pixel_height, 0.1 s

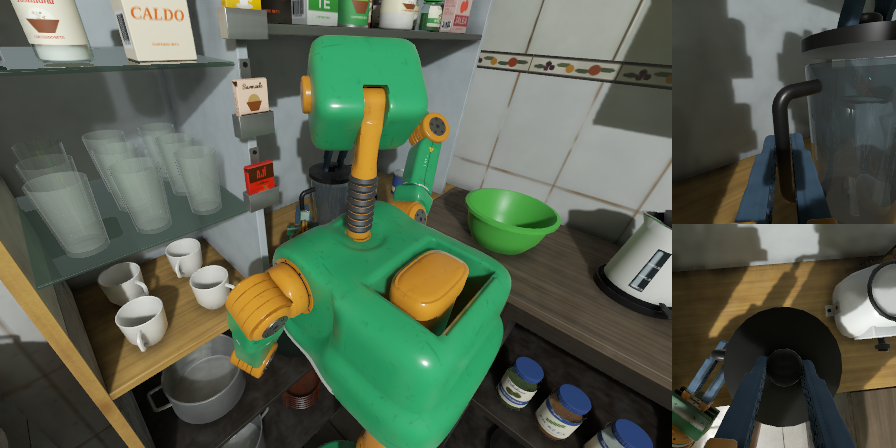R 4 317 783, -18 94 28, 83 -1 56, 34. L -76 435 740, -12 -5 99, 99 -6 11, 14. Camera 549, 2 55 84, 100 -4 0

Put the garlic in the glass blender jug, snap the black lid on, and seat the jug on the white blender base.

R333165228500500500490 L302208113500500500486
